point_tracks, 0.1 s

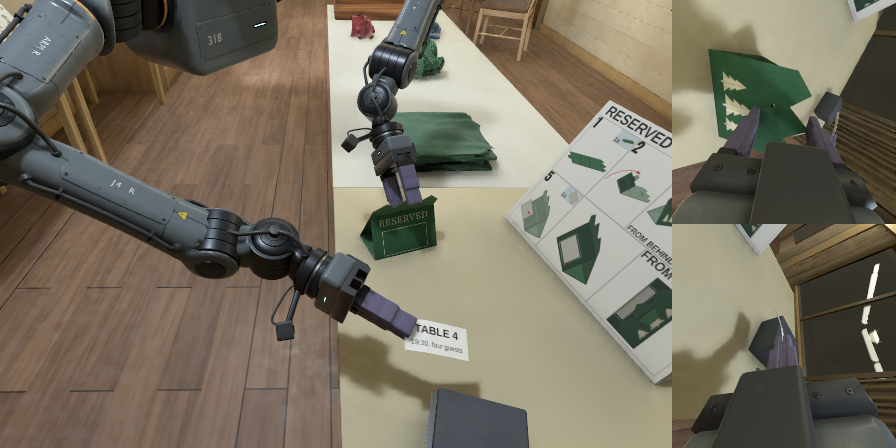R 90 134 560, 86 48 -17, 15 -55 -82, 0. L 135 -41 819, 25 96 -12, 25 -18 -95, 67. Base. Camera 580, 2 -78 -63
0: (325.4, 279.1, 0.580)
1: (401.0, 326.9, 0.568)
2: (405.2, 321.6, 0.551)
10: (388.2, 144.0, 0.833)
11: (413.9, 196.7, 0.777)
12: (395.8, 206.9, 0.860)
base: (0.000, 0.000, 0.000)

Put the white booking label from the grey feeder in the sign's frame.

0: (330.4, 255.6, 0.597)
1: (401.5, 295.0, 0.615)
2: (407.2, 291.9, 0.598)
10: (388.2, 144.5, 0.835)
11: (413.6, 197.1, 0.779)
12: (395.7, 207.3, 0.861)
